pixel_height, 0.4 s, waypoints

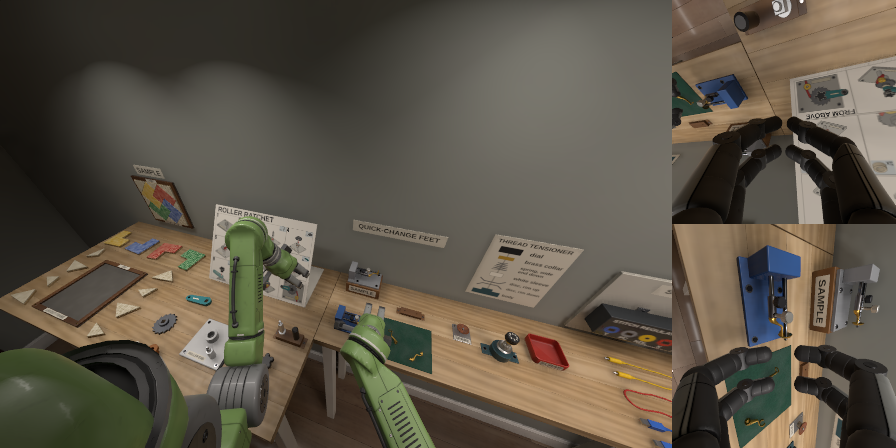R 108 637 365, 21 74 64, 23 -67 70, 21, tips 18 -19 131, 18 18 131, -18 18 131, -18 -18 131. L -118 547 469, 33 90 29, -80 11 58, 4, tips 18 10 147, 18 -10 146, -18 -10 146, -18 10 146. Base. Camera 709, 0 59 81, 100 0 0

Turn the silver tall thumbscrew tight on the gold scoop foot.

R390333115502480510509t500496500i500505500m500506500r500494500 L297277163500500500499t500499500i500500500m500501500r500500500 B500500500
